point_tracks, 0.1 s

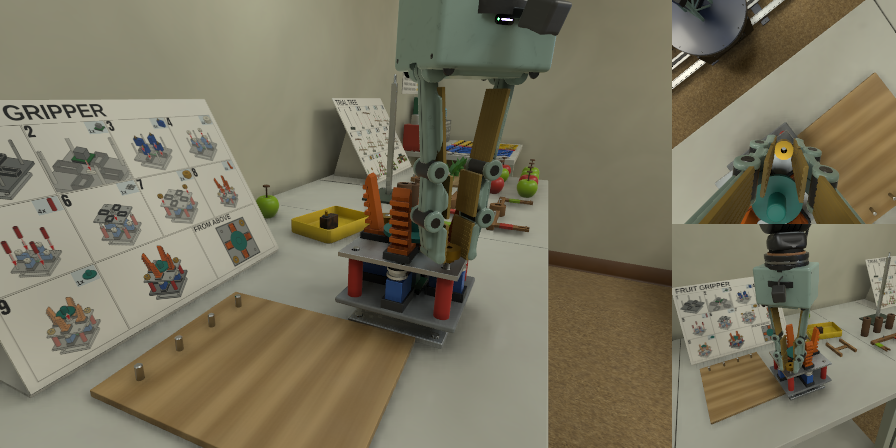R 121 13 423, -2 95 31, -95 8 -30, 24. Base. Camera 278, 2 -95 -31
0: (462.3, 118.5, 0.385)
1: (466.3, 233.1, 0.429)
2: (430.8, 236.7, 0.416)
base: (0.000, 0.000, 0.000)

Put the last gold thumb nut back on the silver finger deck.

0: (461.7, 122.8, 0.387)
1: (456.5, 237.6, 0.427)
2: (440.3, 239.3, 0.421)
